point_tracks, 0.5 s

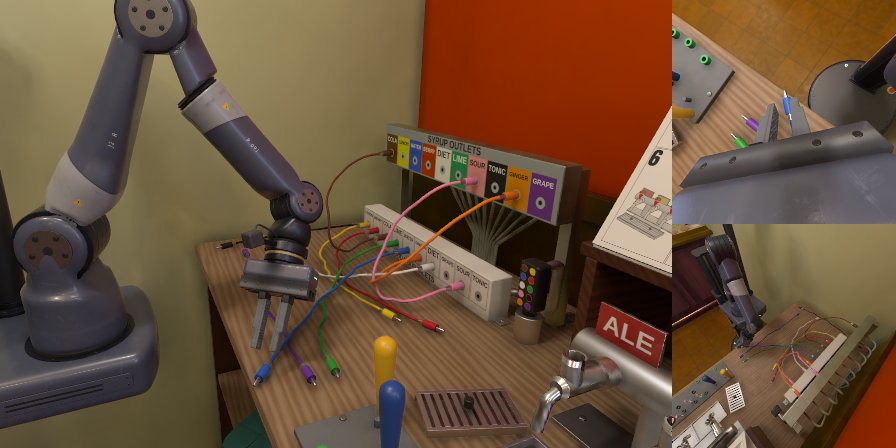R -105 178 720, -18 94 -30, -96 -10 26, 20. Base. Camera 1335, 0 -95 -32
0: (282.3, 264.5, 0.756)
1: (277.6, 343.6, 0.715)
2: (253.3, 339.3, 0.725)
base: (0.000, 0.000, 0.000)

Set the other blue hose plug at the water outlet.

0: (281.5, 285.2, 0.761)
1: (275.9, 364.8, 0.721)
2: (252.0, 359.9, 0.731)
